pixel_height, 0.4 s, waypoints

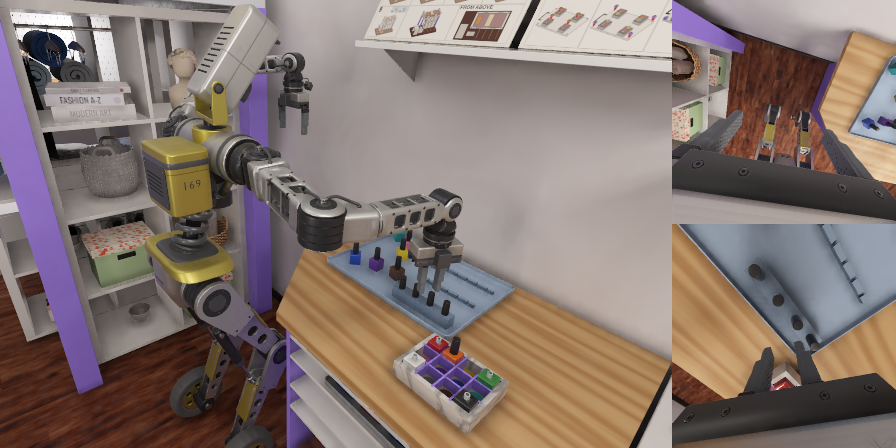R 247 522 769, 0 100 0, 97 0 26, 30. L -133 294 1365, 0 100 0, 69 0 -72, 110. Base. Camera 628, 2 43 90, 100 -5 0

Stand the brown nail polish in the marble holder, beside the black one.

R405255101500494500500 L292127334 B500500500
